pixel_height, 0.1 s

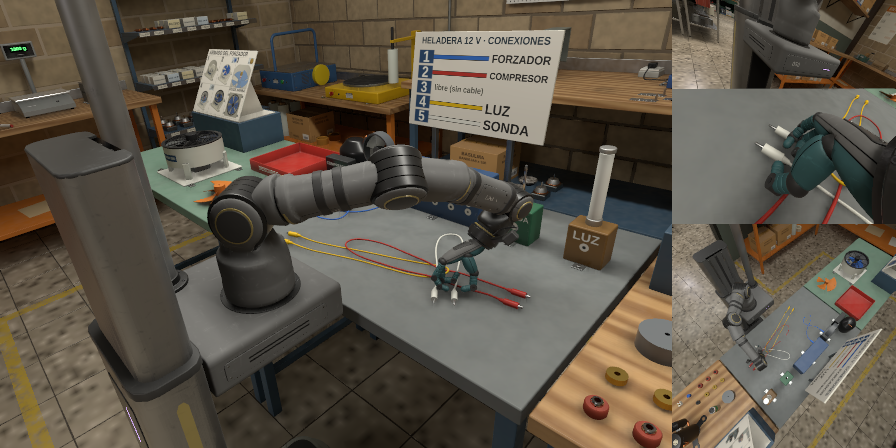R 195 565 751, -8 92 -39, -97 1 22, 12, tips 14 22 90, 14 56 91, 6 36 62. Base. Camera 573, -4 46 89, 100 9 0

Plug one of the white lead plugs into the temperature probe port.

R453297000500499500501i500500500m500500500 B500500500
